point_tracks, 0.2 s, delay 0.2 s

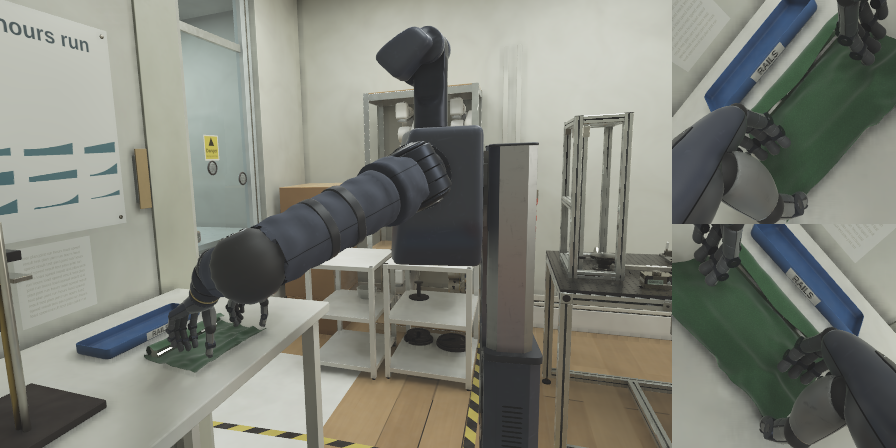R -215 241 1086, 3 99 14, -99 1 16, 50, tips 15 14 125, 21 79 125, 4 80 125, -13 80 122, -28 82 109. L -292 265 943, 3 99 15, 75 7 -66, 50, tips 15 -14 125, 21 -79 125, 4 -79 125, -13 -80 122, -27 -82 109. Base. Camera 421, -4 -99 -14
0: (245.5, 272.9, 1.069)
1: (261.9, 320.4, 1.080)
2: (234.8, 319.5, 1.091)
3: (0.015, 0.014, 0.125)
4: (0.021, 0.079, 0.125)
5: (0.004, 0.080, 0.125)
6: (-0.013, 0.080, 0.122)
7: (-0.028, 0.082, 0.109)
10: (195.2, 291.9, 0.926)
11: (208.8, 349.9, 0.920)
12: (190.9, 341.6, 0.966)
13: (0.015, -0.014, 0.125)
14: (0.021, -0.079, 0.125)
15: (0.004, -0.079, 0.125)
16: (-0.013, -0.080, 0.122)
17: (-0.027, -0.082, 0.109)
base: (0.000, 0.000, 0.000)

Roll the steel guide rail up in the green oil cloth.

0: (243.8, 281.0, 1.074)
1: (259.6, 328.3, 1.086)
2: (232.7, 327.1, 1.097)
7: (-0.028, 0.081, 0.109)
10: (193.0, 301.2, 0.928)
11: (206.0, 359.2, 0.923)
12: (188.2, 350.0, 0.969)
15: (0.004, -0.080, 0.125)
